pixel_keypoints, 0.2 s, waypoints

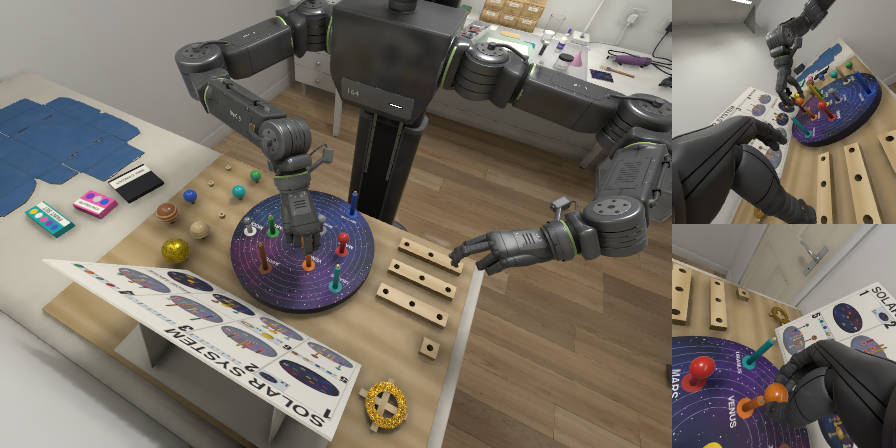R -56 33 632, -7 61 79, 31 76 -56, 20, tips 13 23 105, 19 56 106, 4 55 105, -9 34 55, -18 33 50. L 249 70 572, -38 56 73, 92 24 30, 74, tips 13 4 104, 20 -82 105, 5 -83 105, -9 -34 56, -18 -33 49. Base. Camera 1488, 6 -61 -79

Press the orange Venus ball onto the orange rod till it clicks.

R472466504471518496474534509t501508498i500497499m500495498l500500500 L691499500658564501614547499t500500500i500500500m500499500r500500499l500500500 B501500500
